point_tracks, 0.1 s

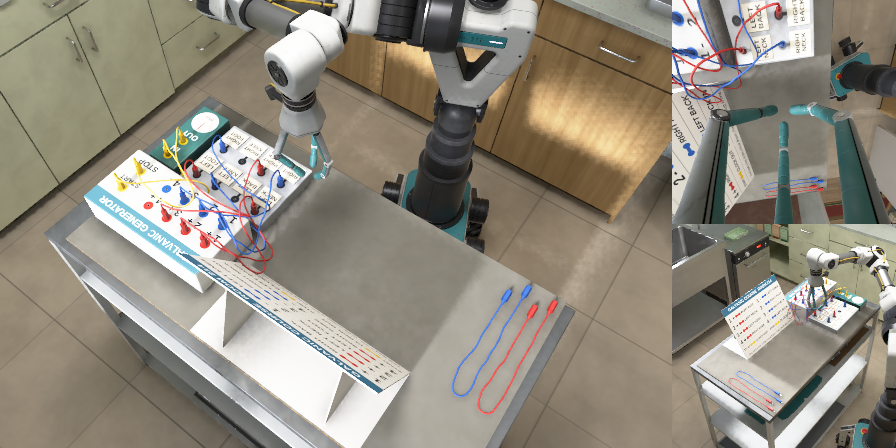R -52 -111 1202, 6 52 85, 96 -27 10, 22, tips 0 -18 200, 15 8 200, -15 9 199. Base. Camera 1157, 1 -55 -84
0: (303.6, 130.2, 1.100)
1: (299.8, 171.4, 1.200)
2: (319.5, 166.1, 1.204)
3: (0.000, -0.018, 0.200)
4: (0.015, 0.008, 0.200)
5: (-0.015, 0.009, 0.199)
base: (0.000, 0.000, 0.000)

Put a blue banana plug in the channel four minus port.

0: (335.2, 143.3, 1.083)
1: (329.8, 182.5, 1.186)
2: (350.0, 177.6, 1.188)
5: (-0.015, 0.008, 0.199)
